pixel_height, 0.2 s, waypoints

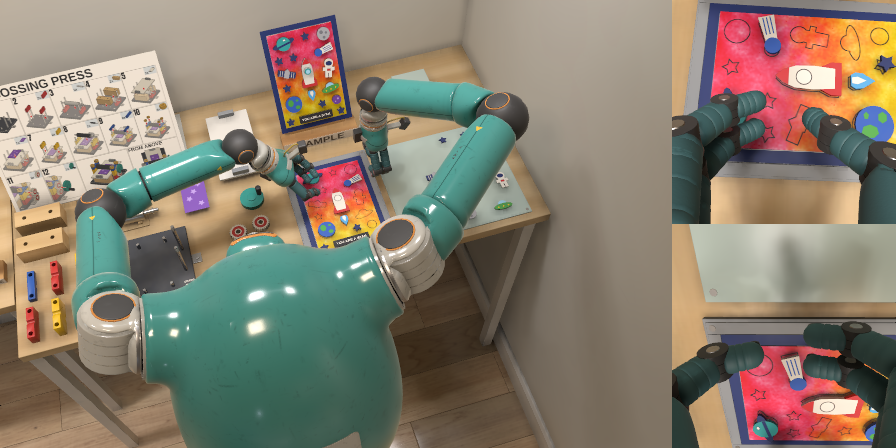R 28 1333 990, 0 100 1, 32 1 -95, 25, tips 0 -22 129, 12 20 131, -12 20 131. L -113 1313 920, 56 81 16, 27 0 -96, 26, tips 0 22 145, 12 -21 146, -12 -22 147. Base. Camera 1381, -4 85 53, 100 4 0

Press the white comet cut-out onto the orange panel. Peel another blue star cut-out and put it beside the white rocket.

R388153048500518500501t500500500i500500500m500500500 L311182068500500500501t500500500i500499500m500499500 B500500500
